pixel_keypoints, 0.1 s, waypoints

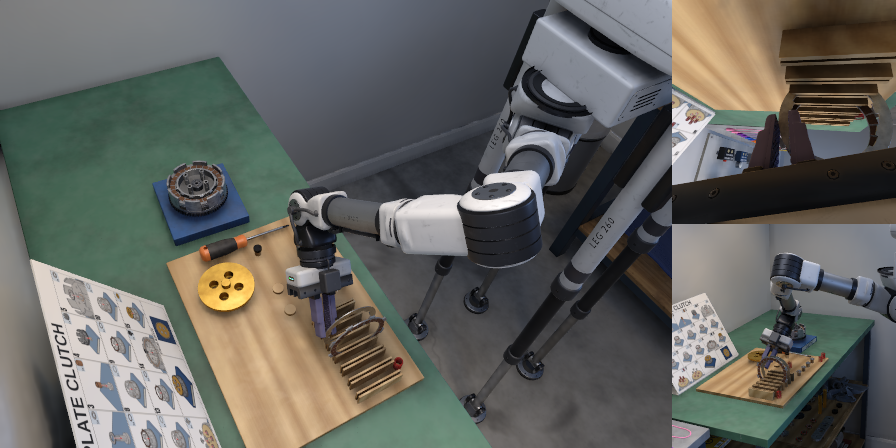R -19 189 938, 11 98 15, 83 -17 54, 12. Base. Camera 933, 7 -62 -78

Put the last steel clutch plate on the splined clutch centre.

R481554493484654497494648490 B500500500
